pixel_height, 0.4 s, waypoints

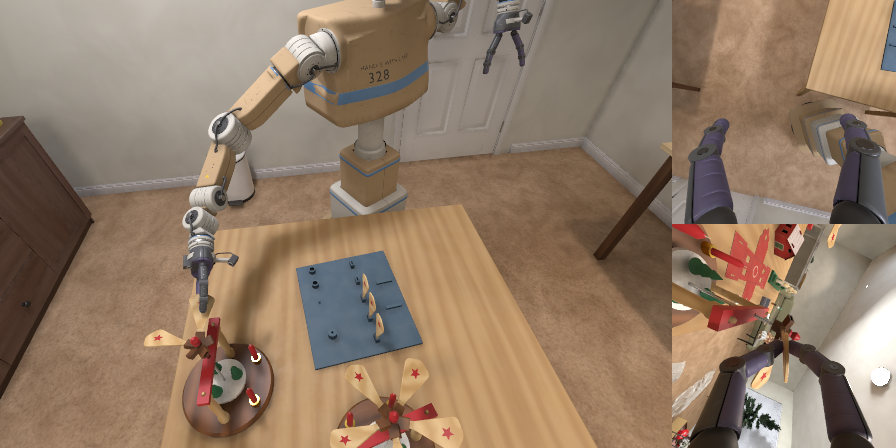R -316 668 406, 23 16 -96, 39 -92 -6, 0, tips 0 -8 146, 0 8 147. L 524 461 1143, 11 94 -33, -91 -3 -41, 126, tips 0 75 146, 0 -74 147. Base. Camera 920, -2 71 70, 100 3 0

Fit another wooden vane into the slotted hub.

R202307252500500500525t500486500i500512500 L504065459 B500500500
